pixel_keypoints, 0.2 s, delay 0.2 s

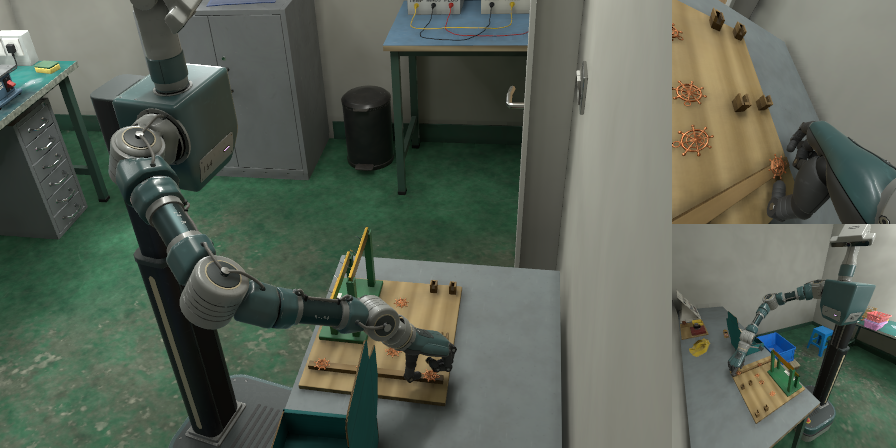R 198 312 1476, 17 88 44, 91 -31 28, 28, tips 16 17 106, 16 76 108, 6 43 74, -10 40 66, -21 39 60. Base. Camera 1938, -10 -81 -58

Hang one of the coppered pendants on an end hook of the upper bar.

R586657506585732506601721505t500505500i500493500m500500500l500500500
